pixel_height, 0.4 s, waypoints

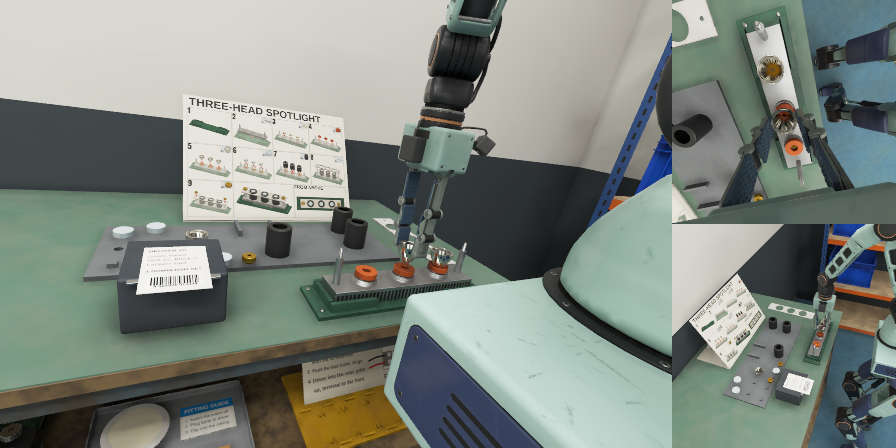R 156 186 513, 0 100 0, 42 0 -91, 38. Base. Camera 291, 5 33 94, 99 -15 0

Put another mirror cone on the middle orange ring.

R410245095500500500494 B500500500
